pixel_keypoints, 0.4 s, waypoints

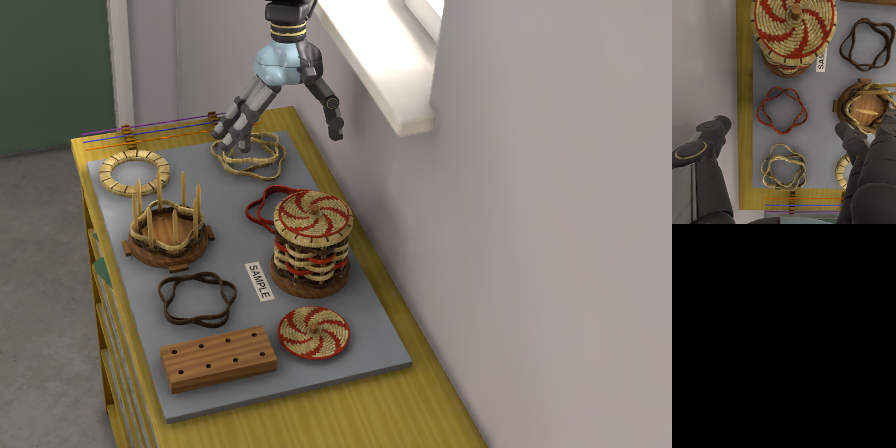R -80 -156 1900, 0 90 44, -94 15 -32, 145, tips 0 -85 176, 30 124 157, 0 83 178, -30 123 159. Base. Camera 1315, 7 -76 -65

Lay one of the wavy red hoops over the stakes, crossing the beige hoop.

R441349546487424546415463534t500500500i500499501m500500500r500502498 B500500500
